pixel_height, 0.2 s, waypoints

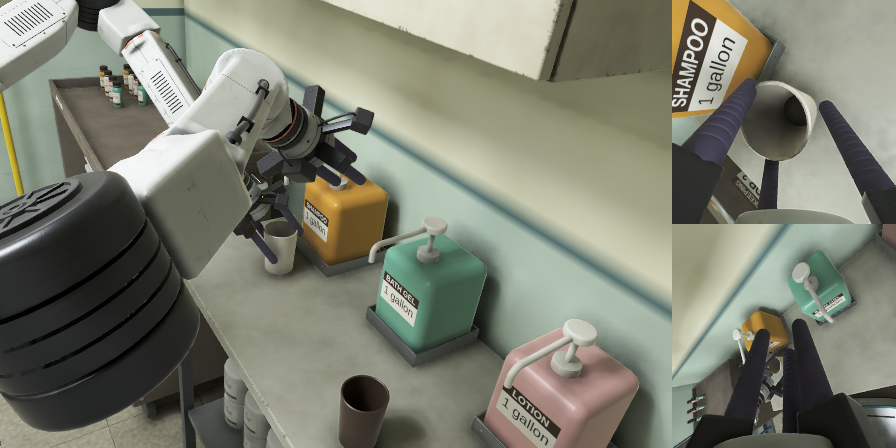R 54 351 750, 57 61 55, 67 5 -74, 33. L -57 646 992, 54 83 13, -19 28 -94, 82. Camera 716, 5 51 86, 99 -10 0

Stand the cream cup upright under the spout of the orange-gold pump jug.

R348164353500497506496 L278243065500500500527
